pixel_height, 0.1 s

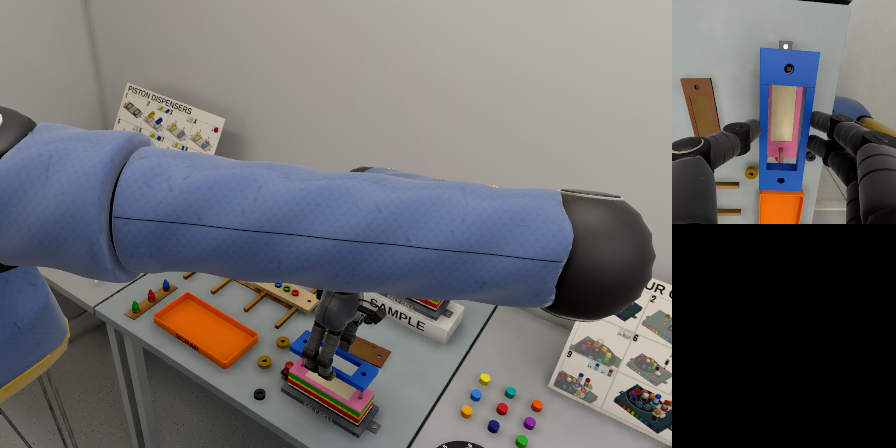R 56 813 743, -2 100 -3, -55 -3 -84, 50, tips 0 -36 176, 15 36 178, -15 36 178. Base. Camera 948, 4 56 83, 100 -7 0

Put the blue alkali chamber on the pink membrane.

R333357131500500500485t500519494i500484496m500485497 B500500500
